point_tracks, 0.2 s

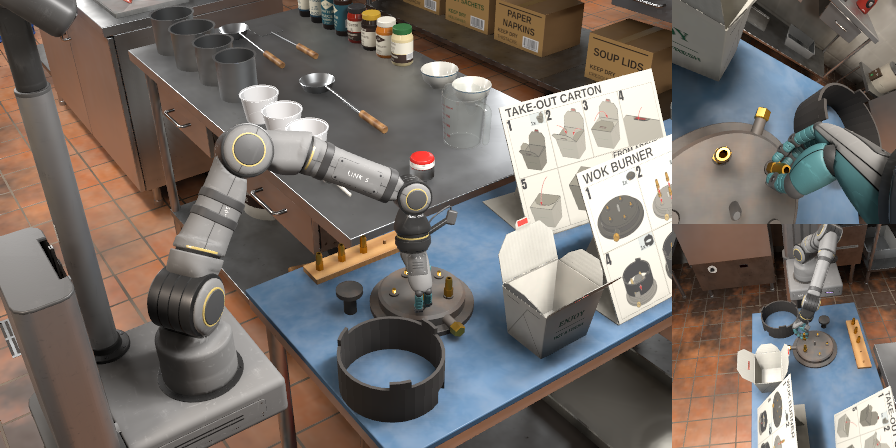R 162 140 1526, 5 57 82, 5 82 -57, 14, tips 13 26 104, 20 50 105, 4 54 105. Base. Camera 1906, -5 -83 -55
0: (422.2, 263.4, 1.427)
1: (418.7, 288.8, 1.535)
2: (420.6, 304.2, 1.516)
3: (0.013, 0.026, 0.104)
4: (0.020, 0.050, 0.105)
5: (0.004, 0.054, 0.105)
base: (0.000, 0.000, 0.000)

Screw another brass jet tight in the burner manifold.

0: (421.8, 254.7, 1.416)
1: (418.0, 279.3, 1.526)
2: (420.1, 297.2, 1.504)
3: (0.014, 0.022, 0.104)
4: (0.020, 0.055, 0.105)
5: (0.004, 0.058, 0.105)
